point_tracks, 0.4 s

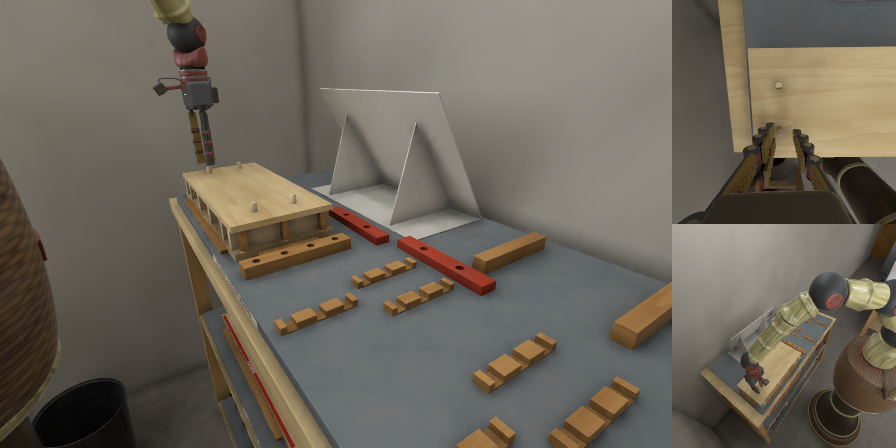R -330 -175 935, 3 92 38, 54 31 -78, 28. Base. Camera 321, -3 -92 -38
0: (198.1, 105.9, 0.889)
1: (203.9, 153.4, 0.954)
2: (208.9, 156.4, 0.916)
base: (0.000, 0.000, 0.000)

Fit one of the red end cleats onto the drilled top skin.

0: (220.3, 99.7, 0.844)
1: (219.8, 149.9, 0.911)
2: (235.8, 153.0, 0.869)
